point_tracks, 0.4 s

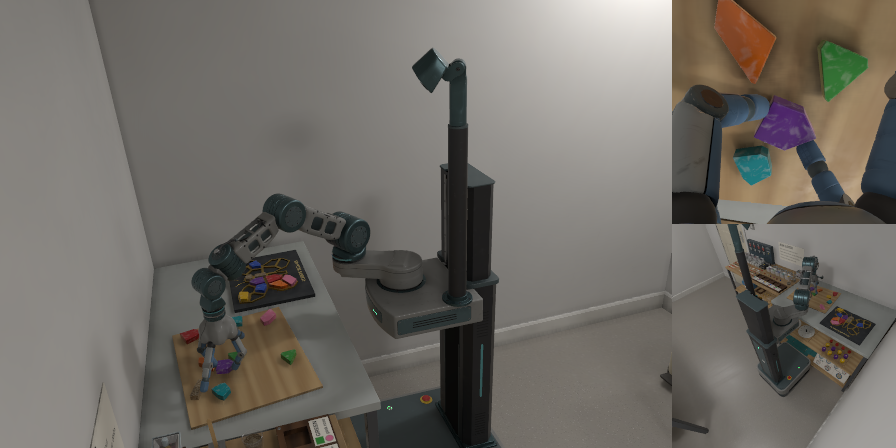R -317 395 1613, 8 91 41, 96 4 -28, 43, tips 0 -31 158, 119 0 142, 0 31 158, -120 0 142. Base. Camera 1042, -8 -91 -41
0: (216.3, 326.9, 1.564)
1: (213.3, 361.0, 1.621)
2: (233.5, 363.4, 1.604)
3: (0.000, -0.031, 0.158)
4: (0.119, 0.000, 0.142)
5: (0.000, 0.031, 0.158)
6: (-0.120, 0.000, 0.142)
base: (0.000, 0.000, 0.000)

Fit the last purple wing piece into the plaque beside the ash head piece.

0: (221.6, 302.8, 1.640)
1: (223.4, 334.1, 1.706)
2: (233.4, 339.9, 1.674)
3: (0.000, -0.028, 0.157)
4: (0.115, 0.000, 0.146)
5: (0.000, 0.026, 0.156)
6: (-0.115, 0.000, 0.146)
